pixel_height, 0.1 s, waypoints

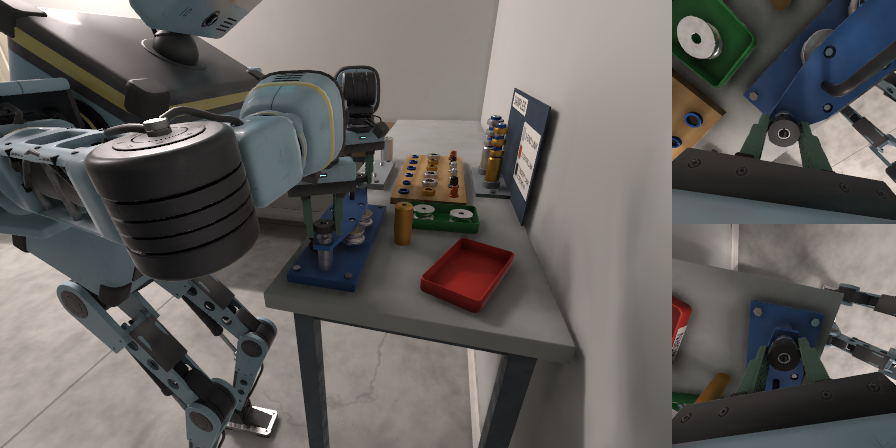R -31 272 530, 1 100 1, -99 1 -12, 39. L 48 272 789, 0 100 0, -96 0 -29, 38. Base. Camera 374, -2 45 89, 100 4 0

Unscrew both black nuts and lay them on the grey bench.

R323227102500498500489 L358178102500498500490 B500500500
